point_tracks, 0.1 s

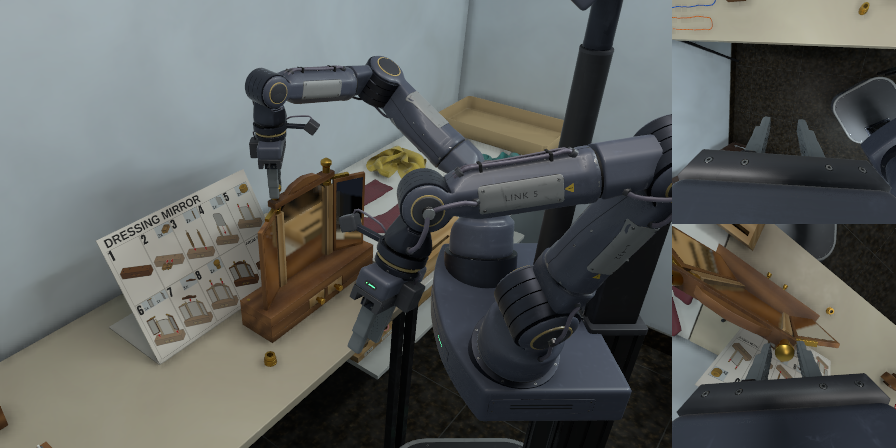R -131 -79 1329, 2 84 54, -2 54 -84, 36. L 43 162 878, -32 86 39, 57 -15 81, 38. Base. Camera 983, 0 -84 -54
0: (270.2, 135.4, 1.265)
1: (275.7, 180.3, 1.353)
2: (273.0, 192.9, 1.306)
10: (395.1, 266.2, 0.831)
11: (375.8, 330.5, 0.901)
12: (354.0, 342.9, 0.854)
base: (0.000, 0.000, 0.000)

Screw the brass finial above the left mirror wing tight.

0: (270.2, 135.7, 1.265)
1: (272.0, 182.5, 1.346)
2: (276.7, 191.0, 1.313)
10: (395.0, 266.0, 0.831)
11: (375.6, 330.4, 0.901)
12: (353.9, 342.7, 0.854)
